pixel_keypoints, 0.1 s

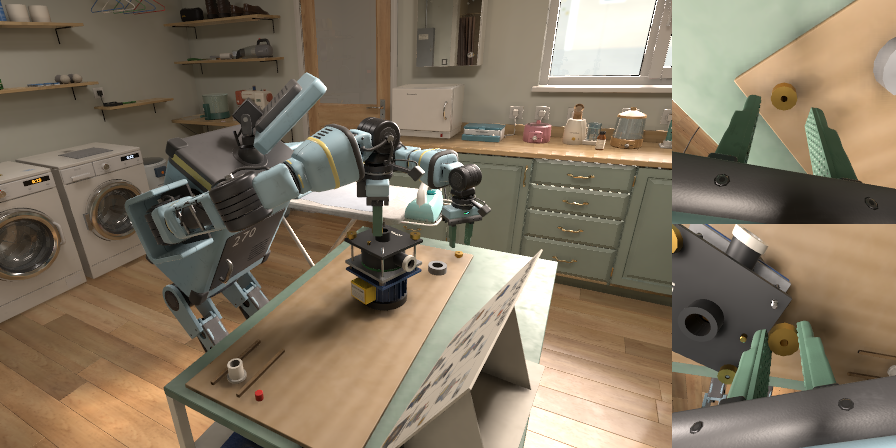R 94 8 938, 4 92 39, -10 39 -91, 24. L 383 56 1277, 5 91 40, -97 15 -22, 40. Base. Camera 633, -5 -92 -39

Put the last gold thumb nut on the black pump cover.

R544434510543505503546513516 L625472499 B500500500
